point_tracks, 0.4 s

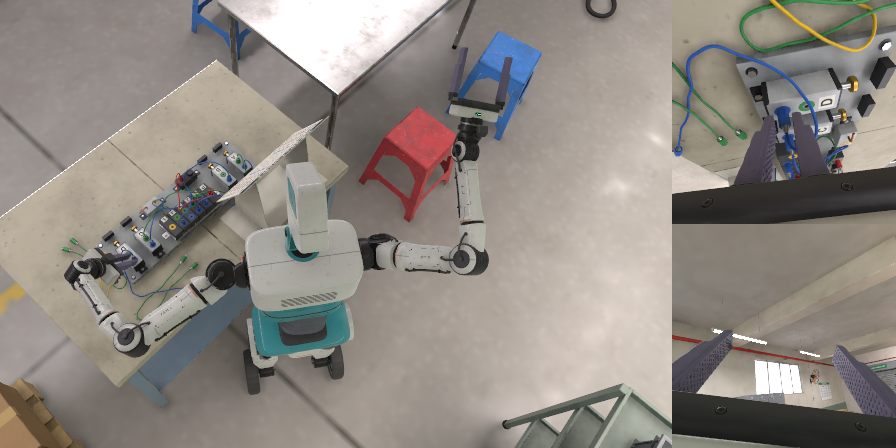R 404 -450 1527, 17 -96 -22, 94 9 33, 128. L -720 125 1983, 27 -9 96, -74 -66 15, 22. Base. Camera 1995, 10 -43 -90
0: (475.3, 100.9, 1.552)
1: (461.3, 50.8, 1.503)
2: (508.3, 61.1, 1.551)
10: (106.5, 264.3, 1.868)
11: (125.0, 254.7, 1.986)
12: (133.3, 262.7, 1.980)
base: (0.000, 0.000, 0.000)

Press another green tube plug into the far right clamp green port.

0: (475.3, 101.1, 1.552)
1: (461.4, 50.9, 1.503)
2: (508.4, 61.3, 1.551)
10: (86.8, 267.8, 1.775)
11: (107.4, 257.8, 1.893)
12: (116.3, 265.7, 1.886)
